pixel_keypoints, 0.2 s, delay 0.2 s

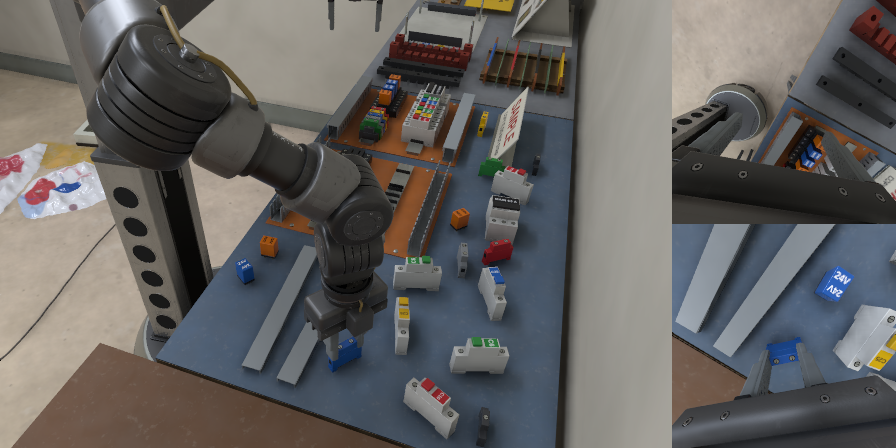R 14 182 804, -1 75 66, 85 -35 40, 35. L 50 -531 1423, -1 75 66, 100 6 -5, 110. Base. Camera 712, 1 -75 -66

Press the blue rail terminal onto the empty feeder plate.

R510564484496657489520639482 L519138500
